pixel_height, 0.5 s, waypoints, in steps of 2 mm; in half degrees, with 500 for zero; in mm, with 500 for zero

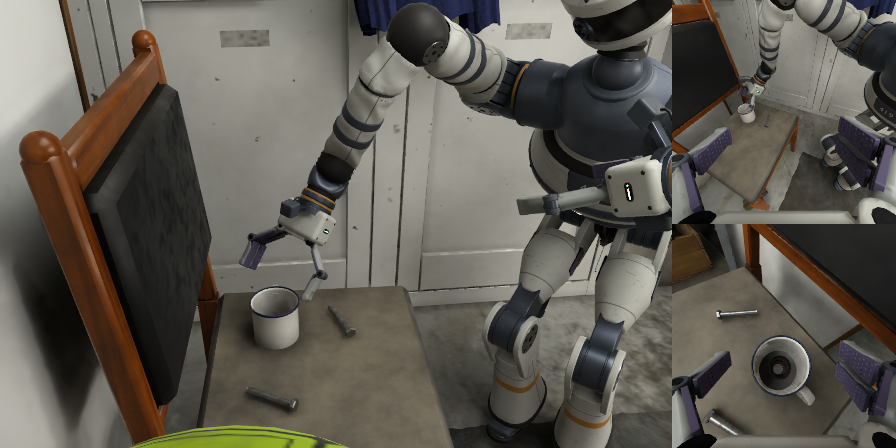R -108 594 825, -46 75 -48, -80 -12 59, 120. L 265 314 616, -45 48 75, 86 2 51, 120. Camera 1187, 0 50 87, 100 0 0

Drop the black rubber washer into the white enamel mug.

R276255323500500500500
